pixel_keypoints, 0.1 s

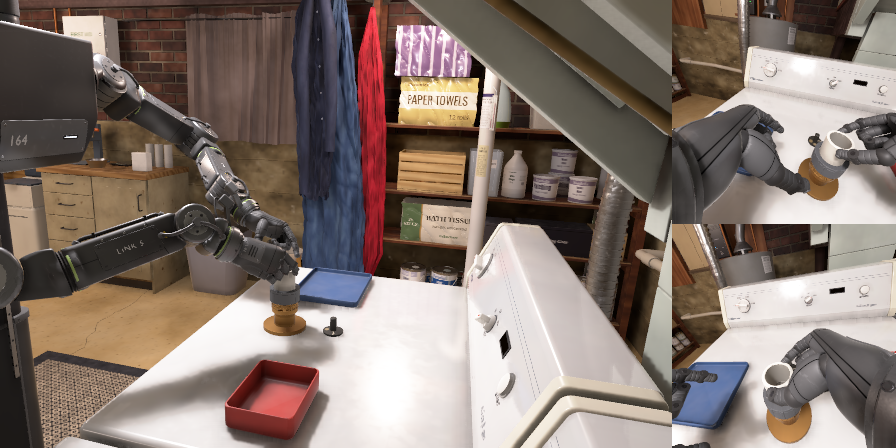R -101 88 901, 31 48 82, 90 13 -42, 22, tips 12 15 104, 12 63 105, 5 38 52, -8 36 47, -18 35 43. L -124 64 989, 19 83 -52, -96 4 -29, 48, tips 13 2 105, 13 -80 106, 5 -37 62, -9 -34 55, -18 -32 50. Base. Camera 424, 3 -97 -23

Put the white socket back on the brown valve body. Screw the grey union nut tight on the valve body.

R419529502441567498454572505t502519496i502481495m500500501r500500500l500500500 L435475501t500500500i500500500m500501501r500501500l501500499 B500500500
